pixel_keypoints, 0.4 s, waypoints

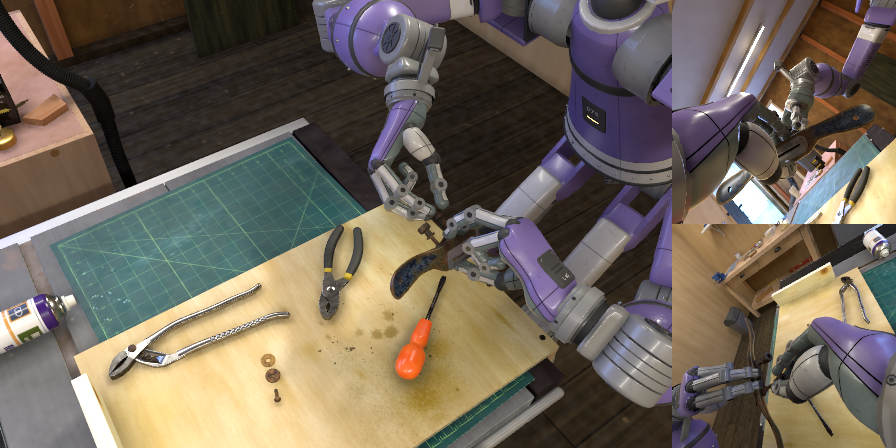R 118 -23 751, 53 83 -15, -85 52 -10, 7, tips 16 34 124, 24 54 125, 7 57 125, -10 43 56. L 151 32 722, -71 1 71, 21 96 19, 24, tips 14 -30 123, 24 -68 125, 6 -71 126, -10 -43 55. Camera 1618, 1 -66 -75

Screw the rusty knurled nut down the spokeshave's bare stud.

R543362503603470499589483500t499512496i499498500m500492496r500500500 L720541499626556497622521501t502477492i498512497m500514495r500501501
